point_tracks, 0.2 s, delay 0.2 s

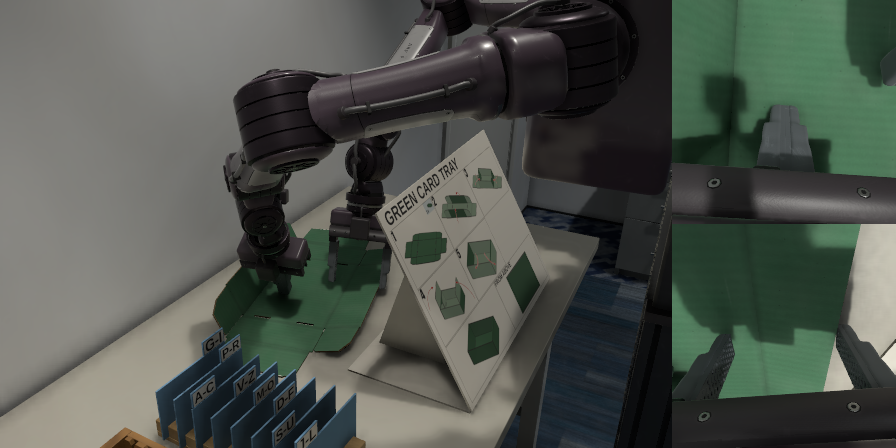R 39 97 1184, -9 98 15, 98 12 -18, 81. L -92 111 1175, 12 64 76, 96 13 -26, 0. Base. Camera 614, -1 -91 -42
0: (363.3, 210.8, 1.165)
1: (329.1, 273.2, 1.193)
2: (384.6, 280.7, 1.175)
10: (270.1, 243.4, 1.085)
11: (288.7, 286.1, 1.173)
12: (278.2, 284.4, 1.178)
base: (0.000, 0.000, 0.000)

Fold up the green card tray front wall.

0: (357.3, 195.3, 1.171)
1: (321.5, 258.3, 1.186)
2: (376.4, 266.3, 1.169)
10: (271.9, 248.1, 1.088)
11: (291.2, 290.8, 1.175)
12: (280.1, 289.0, 1.181)
